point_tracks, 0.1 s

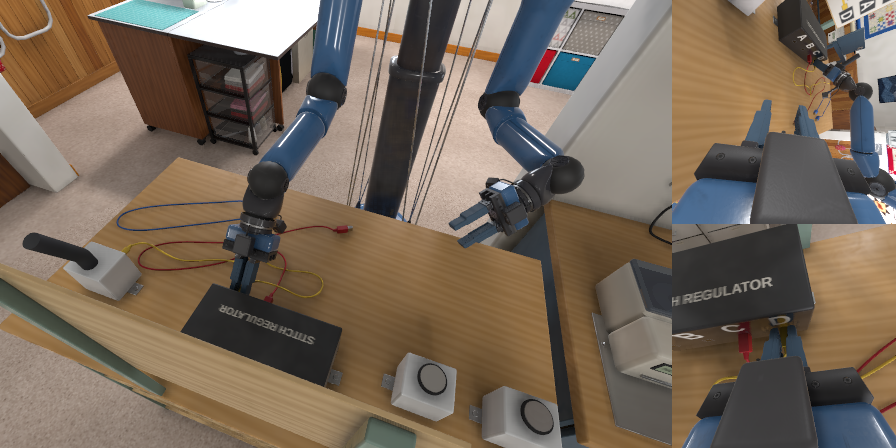R -192 130 630, -27 96 9, -95 -28 15, 12. L 258 19 648, -85 52 10, -52 -79 -32, 36. Base. Camera 632, 6 -64 -77
0: (254.2, 230.5, 0.620)
1: (246.5, 290.3, 0.628)
2: (232.3, 285.3, 0.633)
10: (512.9, 201.4, 0.637)
11: (454.9, 221.3, 0.639)
12: (465.6, 242.4, 0.657)
base: (0.000, 0.000, 0.000)

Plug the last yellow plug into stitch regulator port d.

0: (252.3, 233.5, 0.616)
1: (241.5, 292.9, 0.623)
2: (232.5, 289.7, 0.626)
10: (512.7, 202.4, 0.636)
11: (454.6, 222.4, 0.639)
12: (465.3, 243.5, 0.657)
